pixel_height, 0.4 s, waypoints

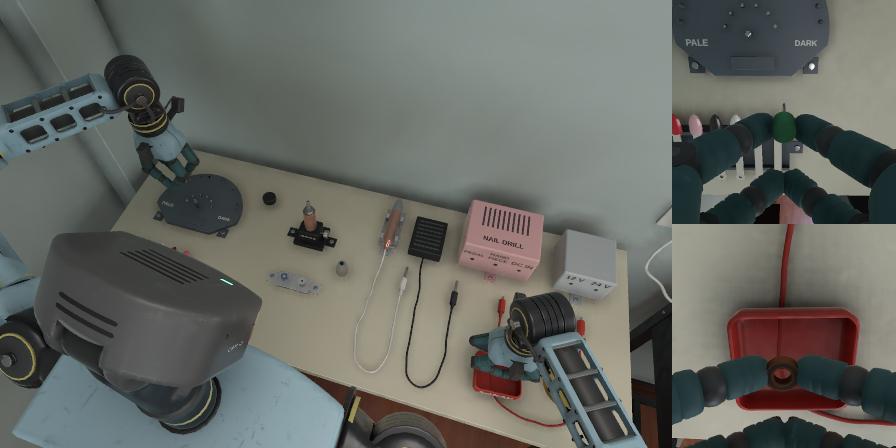R 279 852 259, 0 100 0, 97 0 -23, 9, tips 19 -13 109, 19 12 108, -19 6 108, -19 -5 109. L -323 686 577, 0 100 0, 95 0 -31, 8, tips 18 12 130, 19 -12 131, -19 -6 130, -19 6 130. Base. Camera 901, -2 83 56, 100 2 0

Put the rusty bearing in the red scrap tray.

R495375005500500499491t500506497i500493496m500492494r500508494 L175175215499500500492t500492497i501514494m500512494r500488494 B500500500
